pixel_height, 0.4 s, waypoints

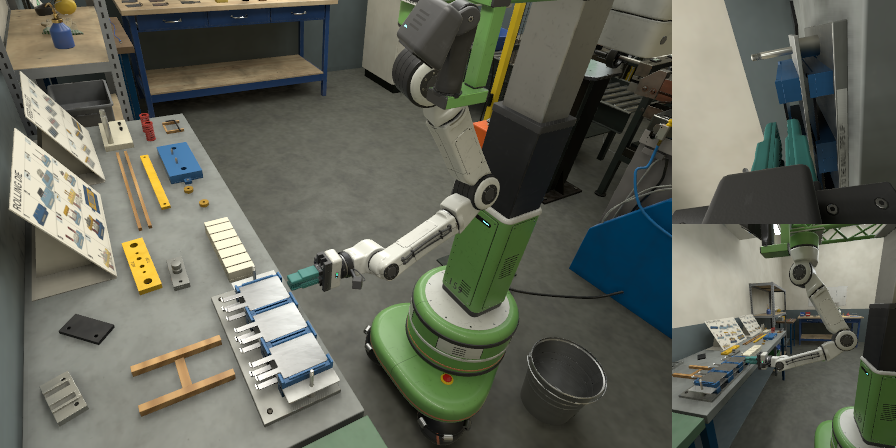R -62 777 777, -88 0 -48, 0 100 0, 9. Base. Camera 841, 3 61 79, 100 -5 0

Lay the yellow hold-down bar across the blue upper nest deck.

R293267129545486500524 B500500500
